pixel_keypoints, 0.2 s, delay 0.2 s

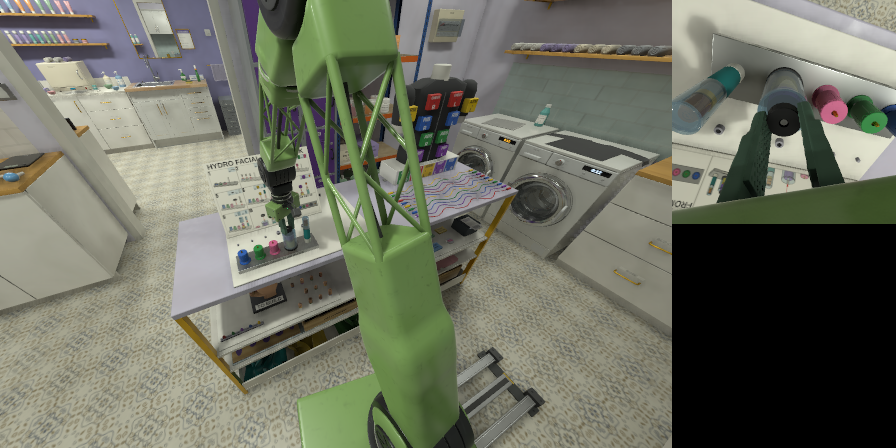R -173 25 813, 0 76 65, -55 54 -64, 27. Base. Head -16 40. Camera 1495, 0 -77 -64

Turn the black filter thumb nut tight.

R447468499457502505445516493 B500500500 E500500
